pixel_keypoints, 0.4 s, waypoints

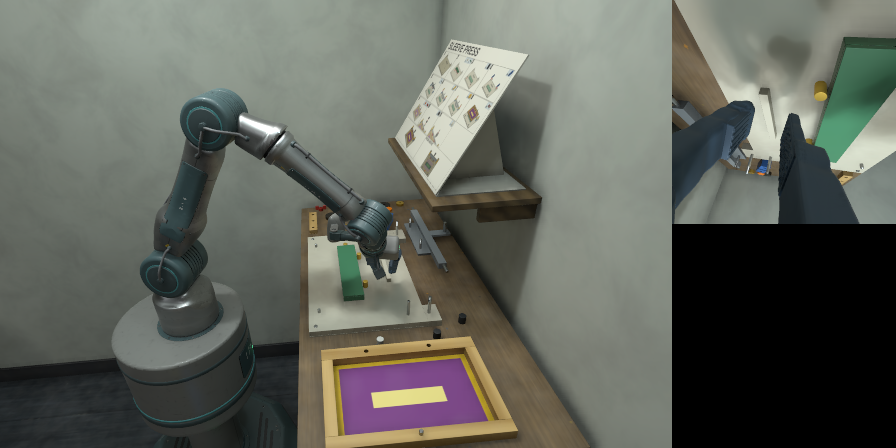R 110 111 1059, 16 46 87, -98 -6 21, 30. Base. Camera 1491, -6 -88 -48

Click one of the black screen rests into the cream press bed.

R591568418610597410591587427 B500500500
